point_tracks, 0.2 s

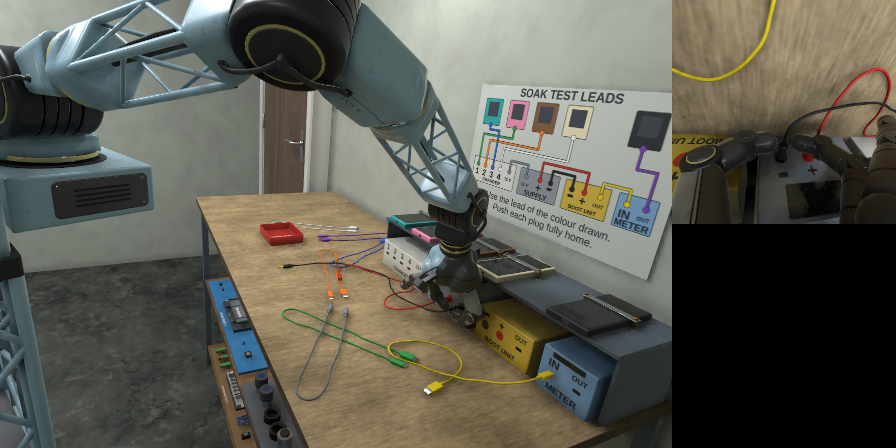R 249 192 916, 10 82 57, -51 -45 74, 16, tips 0 -21 158, 30 120 161, 0 19 160, -30 121 160. Base. Camera 489, 7 -95 -32
0: (452.4, 269.5, 0.848)
1: (455.2, 316.1, 0.903)
2: (443.6, 306.2, 0.930)
3: (0.000, -0.021, 0.158)
4: (0.030, 0.120, 0.161)
5: (0.000, 0.019, 0.160)
6: (-0.030, 0.121, 0.160)
base: (0.000, 0.000, 0.000)

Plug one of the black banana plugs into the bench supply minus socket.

0: (450.4, 265.5, 0.845)
1: (454.2, 313.3, 0.898)
2: (440.8, 301.9, 0.928)
3: (0.000, -0.023, 0.158)
4: (0.030, 0.125, 0.156)
5: (0.000, 0.022, 0.160)
6: (-0.030, 0.124, 0.157)
base: (0.000, 0.000, -0.001)
